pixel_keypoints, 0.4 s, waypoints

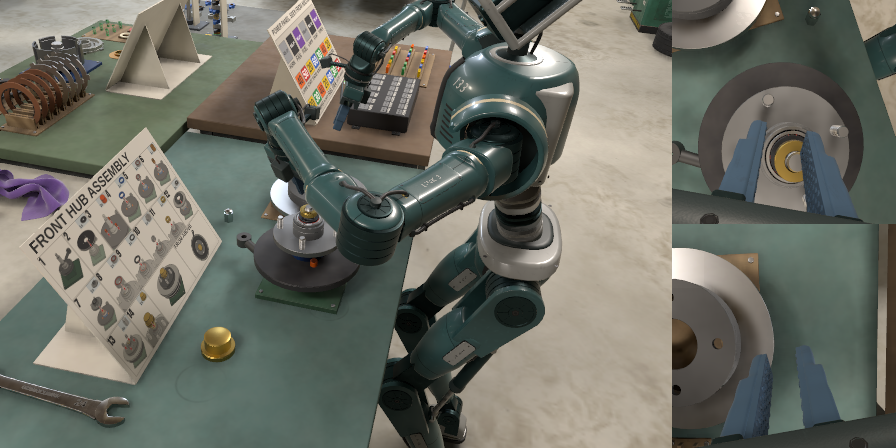R 6 -257 1564, -35 76 54, 3 -57 82, 20. L -53 -64 1198, 23 59 77, 72 43 -55, 28. Base. Camera 845, 6 -82 -57

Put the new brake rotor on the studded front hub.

R505326496490389505492383494 L473357547478418560467416538 B500500500
